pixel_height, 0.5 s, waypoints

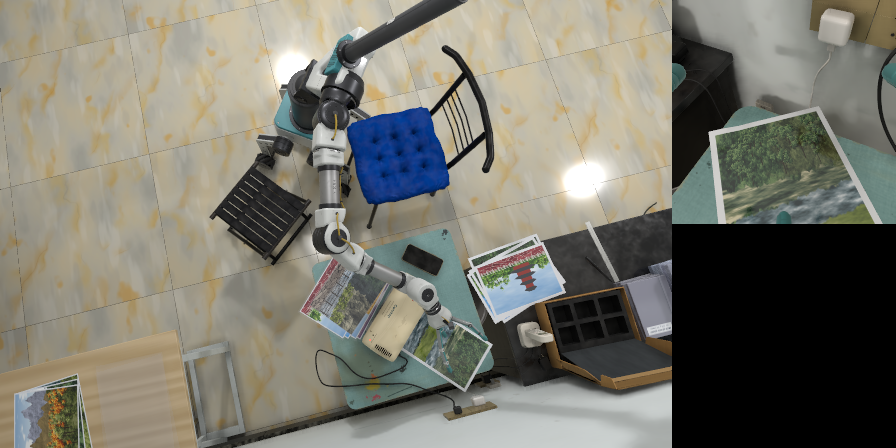R 425 1736 -83, 53 54 -65, -84 42 -34, 175, tips 0 -96 200, 84 48 200, -84 49 199. Base. Camera 1866, -1 98 21, 100 1 0

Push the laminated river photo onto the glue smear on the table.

R454334211500499500500i500500500m500500500 B501500500
